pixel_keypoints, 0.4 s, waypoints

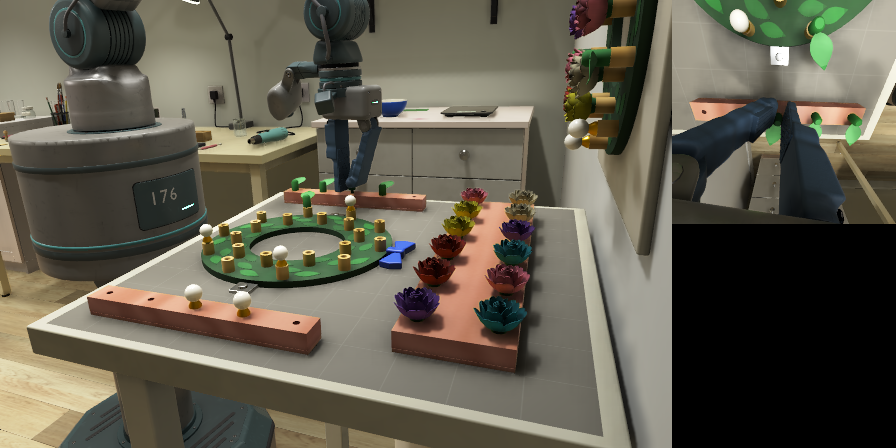R 15 -65 800, 5 95 31, -80 -14 58, 10. Camera 1024, -5 -95 -31

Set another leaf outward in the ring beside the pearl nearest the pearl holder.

R504286446513411447502408450
